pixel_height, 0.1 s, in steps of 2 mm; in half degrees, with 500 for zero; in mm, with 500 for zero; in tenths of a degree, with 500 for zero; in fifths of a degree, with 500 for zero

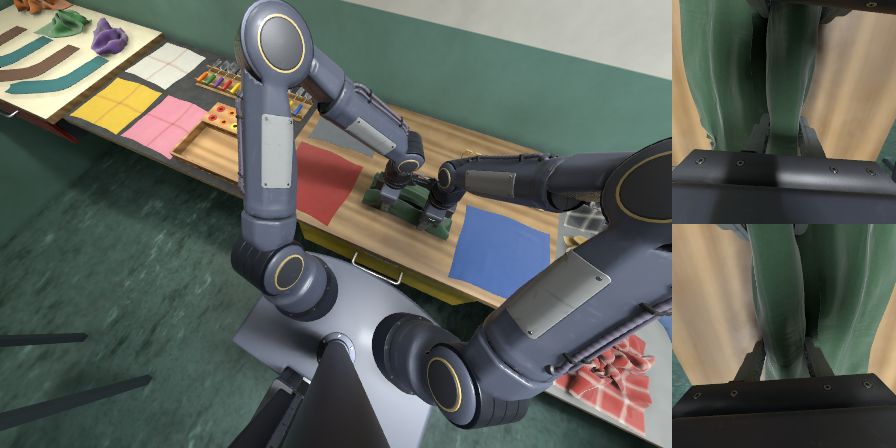R 265 627 291, 0 100 0, 45 0 89, 48. L 157 617 346, 1 100 1, -44 1 -90, 33. Base. Head 30 66. Camera 1464, 0 91 40, 100 0 0

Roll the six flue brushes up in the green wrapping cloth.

R423219418500499500495 L385203419499500501496 B500500500
